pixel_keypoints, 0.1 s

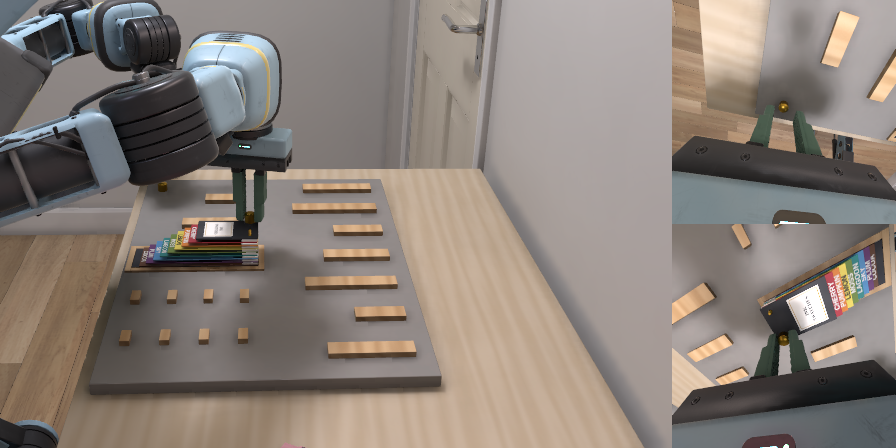R -122 -18 1232, -3 90 43, -99 -10 13, 15. L -287 -98 1430, -1 90 44, 8 44 -89, 28. Base. Camera 1410, 3 -90 -44

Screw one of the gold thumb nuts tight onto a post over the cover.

R412361500421485495406477505 L321306500
